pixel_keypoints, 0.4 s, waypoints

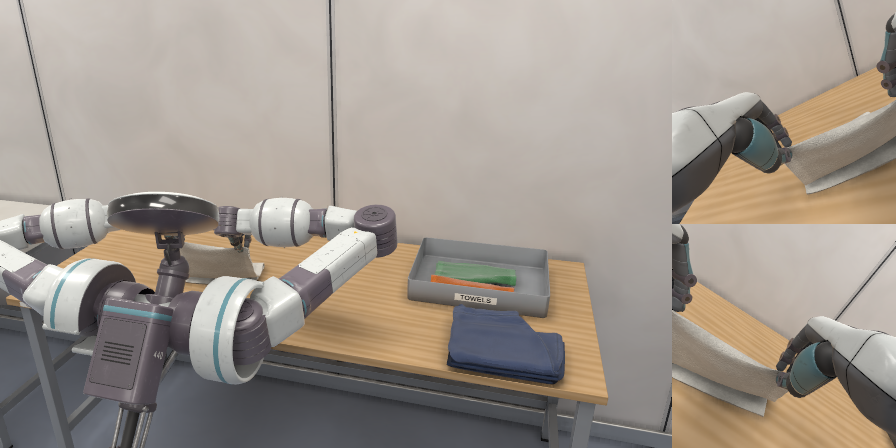R -318 73 1964, 1 72 69, 15 -68 72, 2, tips 22 48 152, 30 70 154, 6 70 154. L -541 54 2001, 15 73 67, -14 69 -71, 0, tips 23 -49 151, 30 -70 154, 6 -70 154. Base. Camera 1799, -2 -92 -40

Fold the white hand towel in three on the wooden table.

R399498501404538502405535499t500508497i499492497m500497499 L329491499341530501342527497t500491497i500508497m500504498 B500500500
